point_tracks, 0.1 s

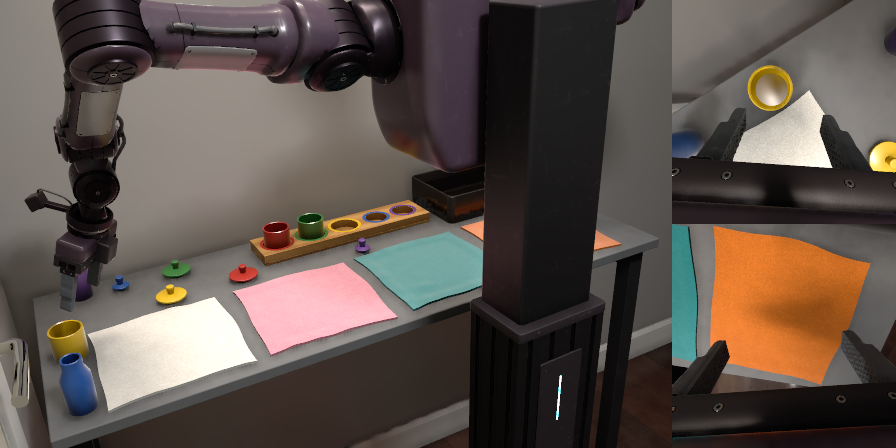R 431 -124 1416, 2 92 39, 77 -26 58, 110. L -425 110 1110, -27 85 45, 18 -42 89, 72. Base. Camera 646, -7 -91 -41
0: (543.6, 108.8, 1.369)
1: (519.2, 171.2, 1.378)
2: (555.4, 158.1, 1.454)
10: (87.3, 228.4, 1.055)
11: (94.1, 275.8, 1.151)
12: (65.1, 303.8, 1.069)
base: (0.000, 0.000, 0.000)

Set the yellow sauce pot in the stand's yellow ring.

0: (543.7, 108.8, 1.369)
1: (519.3, 171.2, 1.379)
2: (555.5, 158.2, 1.454)
10: (78.6, 234.3, 1.047)
11: (84.5, 282.1, 1.141)
12: (56.4, 310.7, 1.059)
